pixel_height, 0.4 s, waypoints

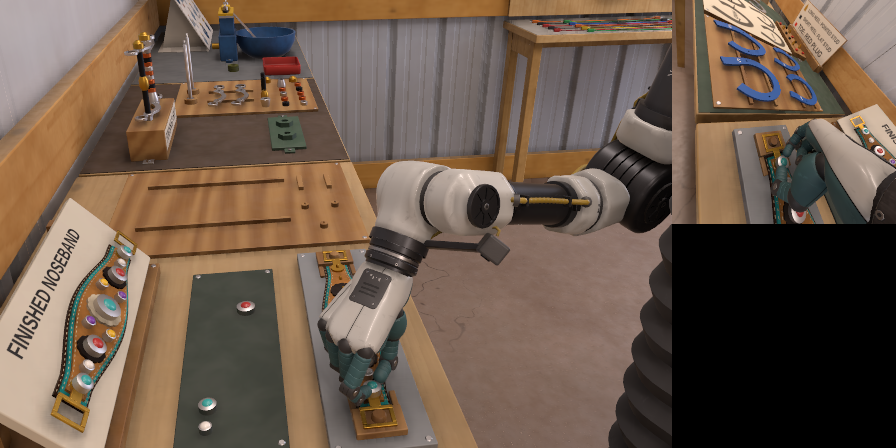R 35 479 530, -2 100 -3, -59 -3 -81, 7, tips 18 31 107, 18 61 108, 7 45 63, -10 43 56, -22 42 51. Base. Camera 498, 0 46 89, 100 0 0

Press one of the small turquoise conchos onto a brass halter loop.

R369391018500500500496t500499500i500501500m500499501r500500501l500500501 B500500499
